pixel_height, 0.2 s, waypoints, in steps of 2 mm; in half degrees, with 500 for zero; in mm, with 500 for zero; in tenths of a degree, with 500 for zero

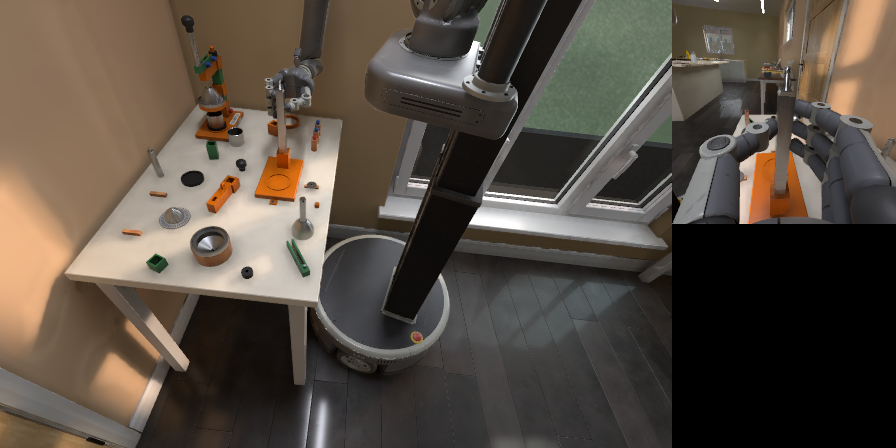R -118 449 856, -21 3 -98, -98 -1 21, 14, tips 0 -19 174, 30 19 177, 0 19 177, -30 18 177. Base. Camera 1426, 6 74 67, 100 -8 0

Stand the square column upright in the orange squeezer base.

R282109480500500500486t500527487i500485495m500484494r500484493 B500500500
